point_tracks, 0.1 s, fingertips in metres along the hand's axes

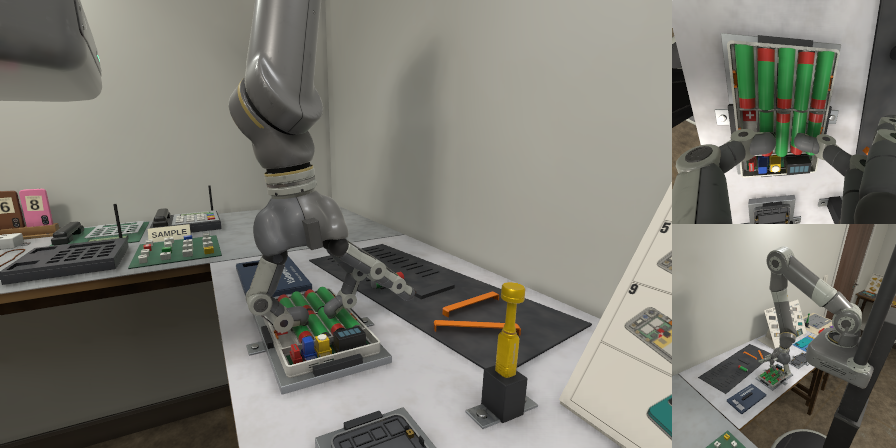R -26 128 478, 15 95 28, 92 -24 32, 21, tips 0 -22 155, 30 122 159, 0 23 160, -30 125 157. Camera 270, -3 -97 -24
0: (300.0, 234.2, 0.445)
1: (301.0, 322.7, 0.472)
2: (329.7, 312.8, 0.485)
3 thumb: (0.000, -0.022, 0.155)
4 index: (0.030, 0.122, 0.159)
5 middle: (0.000, 0.023, 0.160)
6 ring: (-0.030, 0.125, 0.157)

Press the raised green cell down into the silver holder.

0: (300.7, 232.4, 0.445)
1: (300.7, 321.4, 0.472)
2: (333.4, 309.7, 0.487)
3 thumb: (0.000, -0.029, 0.162)
4 index: (0.030, 0.125, 0.157)
6 ring: (-0.030, 0.126, 0.156)
